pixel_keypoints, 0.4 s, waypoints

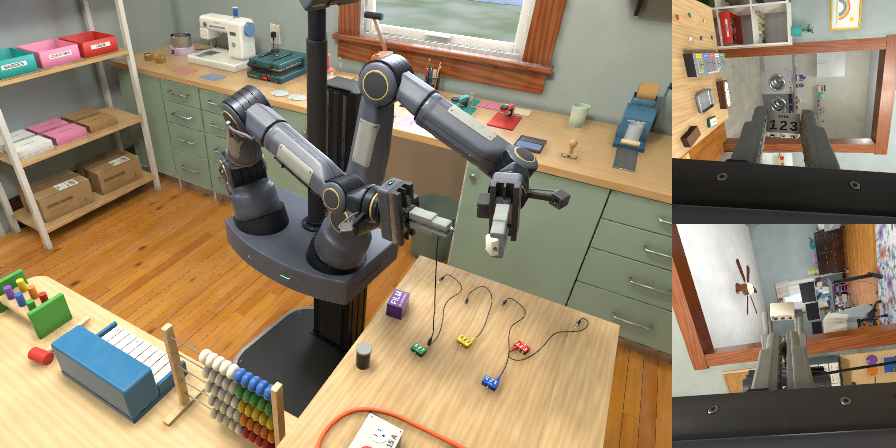R 182 7 812, 74 30 -60, 13 81 57, 4. L 256 27 761, -38 59 -71, -16 -80 -58, 29. Camera 836, 2 -83 -56

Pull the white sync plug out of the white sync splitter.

R514463495575480520573495512 L709513577696577616701588589
